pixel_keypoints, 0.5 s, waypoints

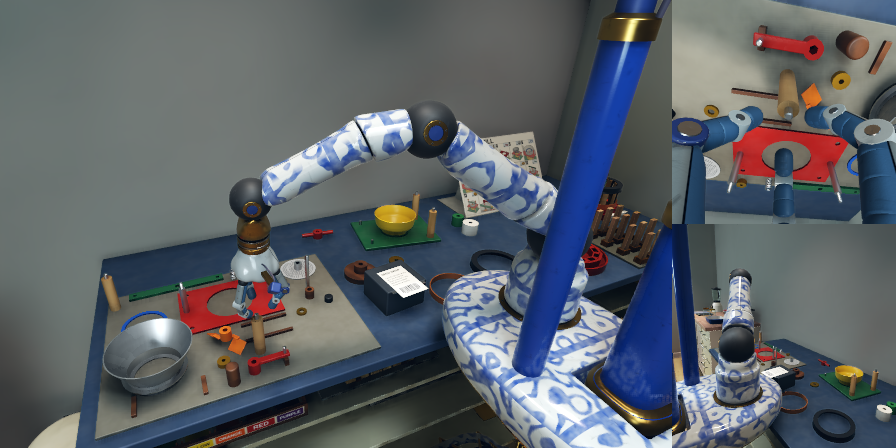R -163 164 854, -6 82 56, -100 -3 -7, 42, tips 0 -29 146, 25 15 147, -25 14 146. Base. Camera 686, 0 -88 -47

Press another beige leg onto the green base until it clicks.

R417556502436622502403621501t500500500i501500500m500500500 B501500500
